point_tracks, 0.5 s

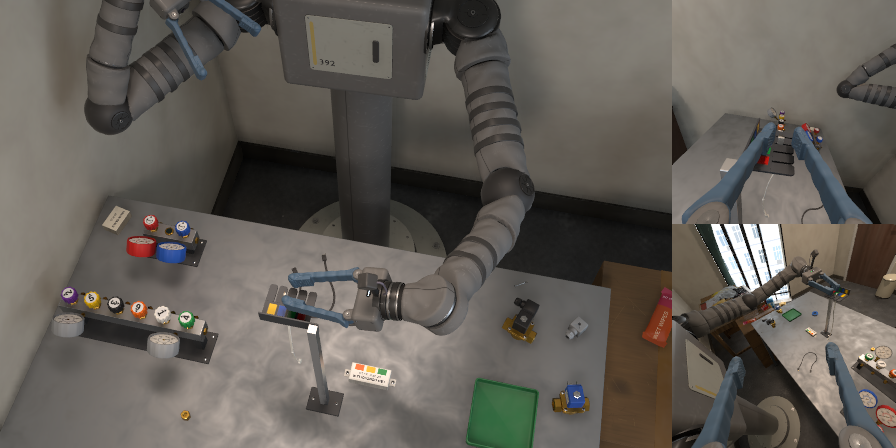R -202 -325 1506, 66 74 12, -68 66 -32, 124. L -71 117 1381, -94 -6 34, 23 -84 49, 26. Camera 1617, -5 -52 -85
0: (183.2, 0.1, 1.492)
1: (254.3, 27.4, 1.530)
2: (198.8, 72.6, 1.483)
10: (360.2, 297.0, 1.340)
11: (297.1, 279.2, 1.392)
12: (290.3, 302.9, 1.369)

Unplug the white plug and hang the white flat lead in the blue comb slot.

0: (183.3, 0.1, 1.492)
1: (254.4, 27.4, 1.530)
2: (198.9, 72.5, 1.483)
10: (396.0, 258.8, 1.284)
11: (339.3, 241.0, 1.371)
12: (327.0, 286.4, 1.327)
